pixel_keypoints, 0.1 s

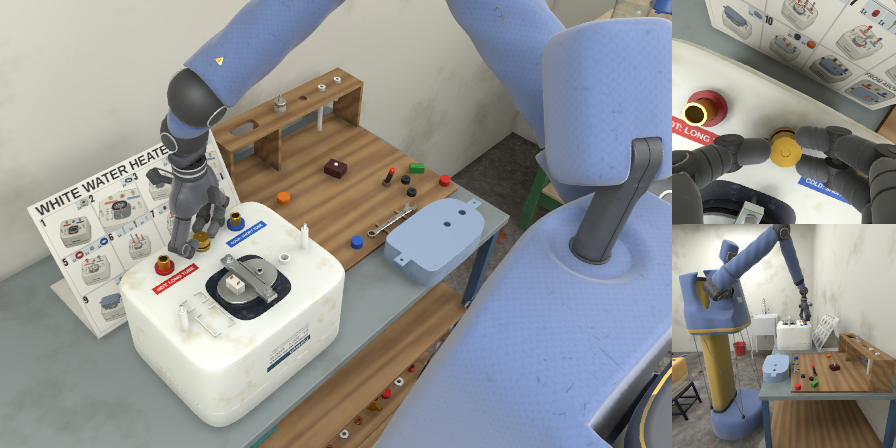R -261 31 1227, -6 68 73, 36 -66 66, 21, tips 0 -23 158, 15 19 160, -15 22 161. Base. Camera 1113, 7 -71 -70

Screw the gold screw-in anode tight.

R358457500357529506369519494t500503499i500495498m500493497 B500500500
